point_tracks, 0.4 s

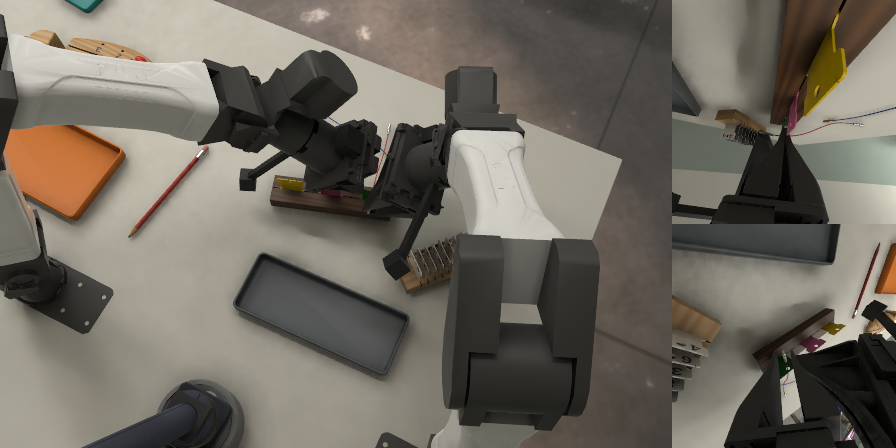R 51 -20 832, -49 7 87, -83 -35 -44, 18. L 25 -47 850, 69 36 62, 15 -92 37, 0. Camera 815, -4 -39 -92
0: (429.4, 198.7, 0.728)
1: (384.8, 213.0, 0.841)
2: (361.7, 202.6, 0.824)
10: (288.0, 149.6, 0.776)
11: (354.9, 181.6, 0.854)
12: (352.8, 195.0, 0.847)

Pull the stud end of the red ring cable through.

0: (426.2, 200.1, 0.737)
1: (382.7, 214.3, 0.850)
2: (359.9, 203.9, 0.834)
10: (288.0, 149.6, 0.776)
11: (355.1, 181.5, 0.854)
12: (353.0, 194.8, 0.847)
